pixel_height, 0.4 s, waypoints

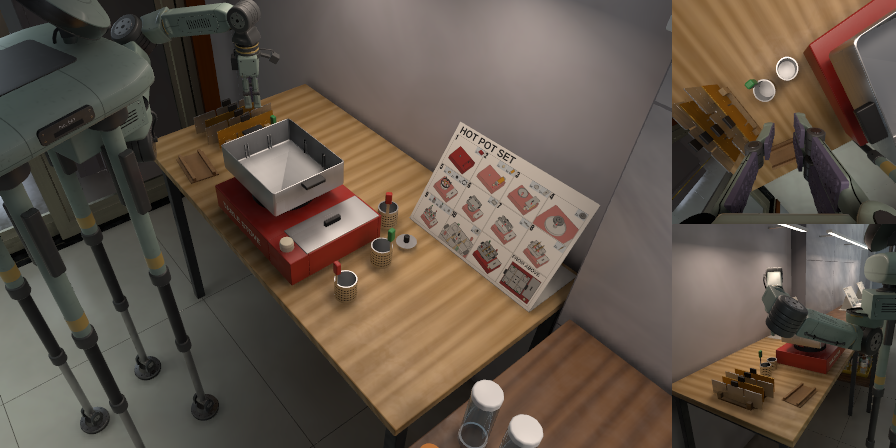R -240 849 1439, 0 100 0, 8 0 -100, 24. Base. Camera 1080, 0 68 73, 100 0 0

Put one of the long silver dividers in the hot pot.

R241097163501450500500 B500500500
